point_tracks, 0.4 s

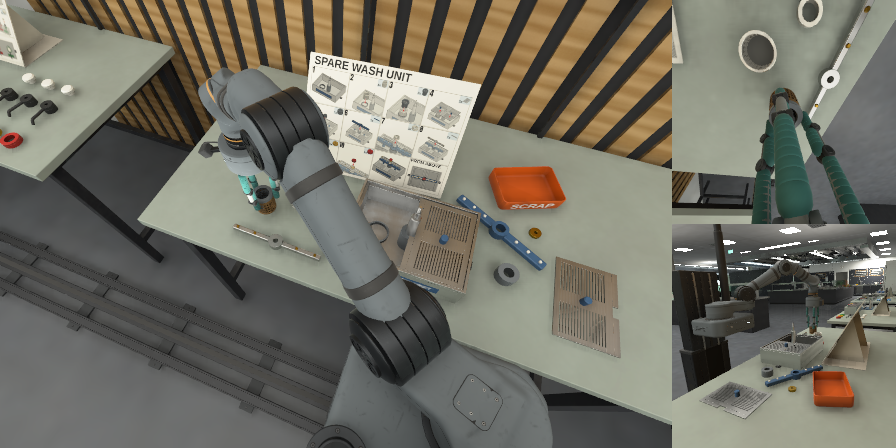R -185 -73 820, 1 50 87, 63 67 -39, 50. Base. Camera 1579, 0 -49 -87
0: (250.6, 163.0, 0.716)
1: (254.6, 185.6, 0.834)
2: (269.5, 203.1, 0.807)
base: (0.000, 0.000, 0.000)

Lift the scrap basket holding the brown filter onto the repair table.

0: (252.5, 171.1, 0.743)
1: (256.5, 192.7, 0.859)
2: (269.0, 207.7, 0.836)
